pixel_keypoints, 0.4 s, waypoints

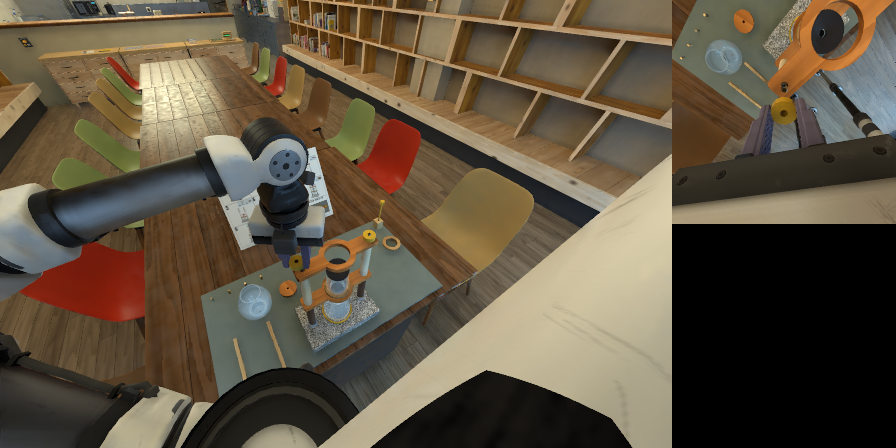R -75 69 442, 0 70 72, 100 4 -3, 27. Base. Head -32 46. Camera 1465, 0 -69 -72

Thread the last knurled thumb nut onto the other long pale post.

R454482533457548526468549528 B500500500
